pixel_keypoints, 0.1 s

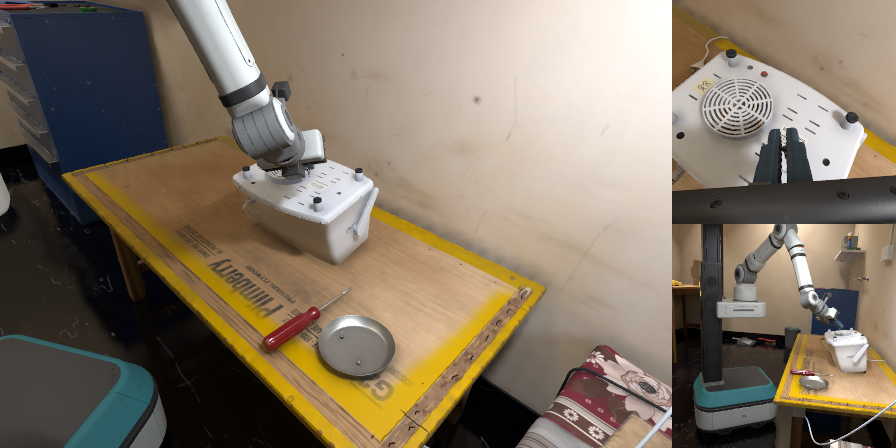R -57 -116 766, 19 7 98, 98 -13 -18, 5. Base. Camera 528, 4 -85 -52

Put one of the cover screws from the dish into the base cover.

R434372580455390566464390565 B500500500
